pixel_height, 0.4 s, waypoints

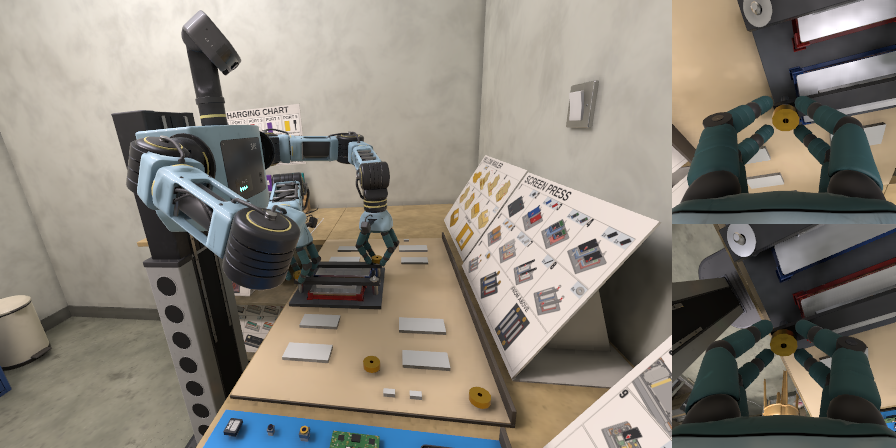R -123 339 707, -1 100 0, 86 1 -52, 23, tips 19 -19 131, 19 20 131, -19 20 131, -19 -20 131. L 84 338 764, 0 100 1, -90 -1 43, 22, tips 19 19 131, 19 -19 131, -19 -20 131, -19 19 132. Base. Camera 410, -3 29 96, 100 9 0

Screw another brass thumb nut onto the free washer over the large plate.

R297269080500500500501t500499500i500501500m500500500r500500500 L377253082500500500501t500500500i500499500m500501501r500500499 B500500500
